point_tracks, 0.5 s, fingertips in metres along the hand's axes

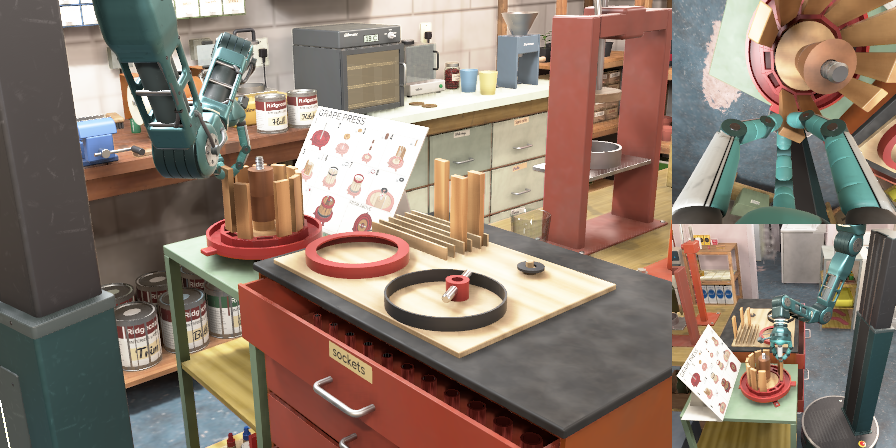R -221 -107 1503, 4 95 32, 59 24 -77, 8, tips 0 -11 151, 11 7 152, -12 7 152. Base. Camera 481, -4 -95 -32
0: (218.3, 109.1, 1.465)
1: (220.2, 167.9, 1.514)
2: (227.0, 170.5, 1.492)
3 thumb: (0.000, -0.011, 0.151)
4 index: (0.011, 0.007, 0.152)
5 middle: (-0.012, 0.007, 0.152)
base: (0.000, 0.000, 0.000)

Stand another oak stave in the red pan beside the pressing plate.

0: (217.4, 114.1, 1.473)
1: (220.7, 173.3, 1.516)
2: (225.6, 174.9, 1.501)
3 thumb: (0.000, -0.004, 0.147)
4 index: (-0.008, 0.001, 0.141)
5 middle: (0.006, 0.001, 0.142)
